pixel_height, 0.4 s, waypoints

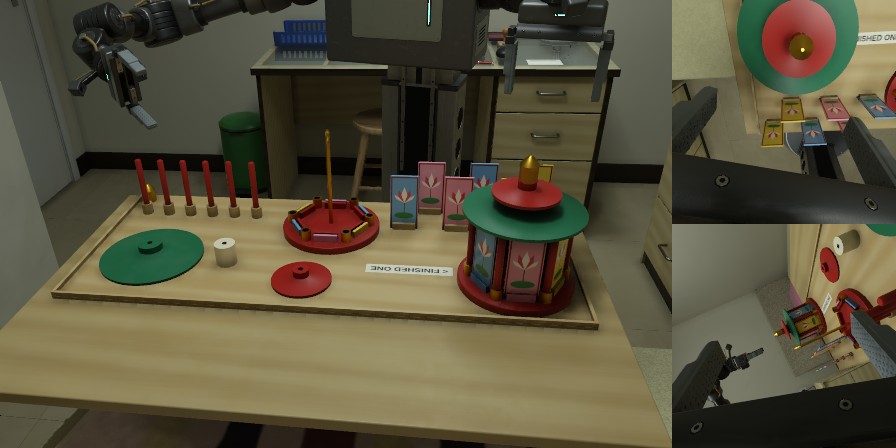R -378 344 1121, 63 27 -73, -8 96 28, 110. L 304 270 858, 0 100 0, -91 0 40, 110. Base. Camera 595, -2 49 87, 100 4 0

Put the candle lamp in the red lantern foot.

R181113251458464545500 L551087325500500500500 B500500500
